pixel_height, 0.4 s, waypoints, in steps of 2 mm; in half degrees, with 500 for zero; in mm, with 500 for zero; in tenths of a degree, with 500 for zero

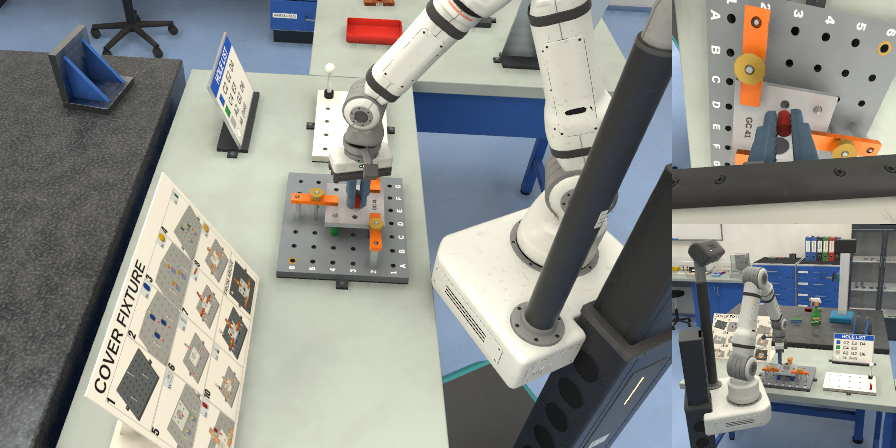R 78 848 930, 0 100 0, -97 0 -23, 13. Base. Camera 1816, 3 70 71, 100 -4 0

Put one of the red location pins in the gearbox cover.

R355203479500500500494 B500500500
